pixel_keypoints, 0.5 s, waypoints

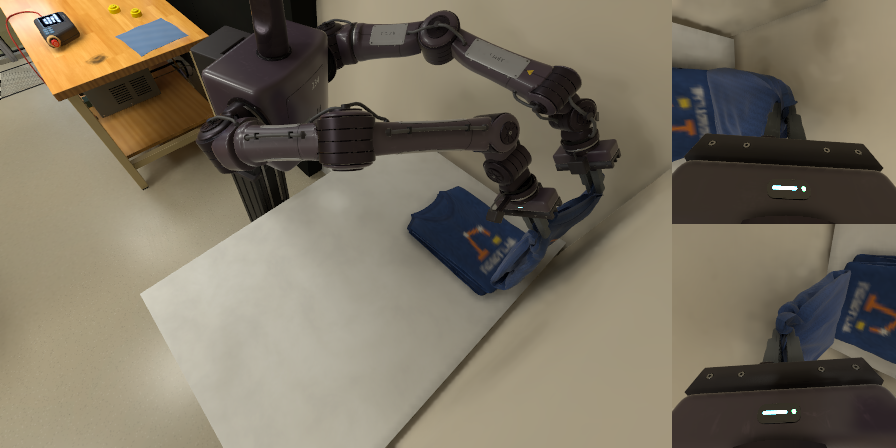R 466 17 716, 61 66 44, -49 -11 86, 7. L 631 -88 768, 57 72 40, 49 9 -87, 8. Base. Camera 942, 0 -54 -84

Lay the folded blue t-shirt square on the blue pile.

R640467656654514676646510661 L688401652696451674688449660 B500500500
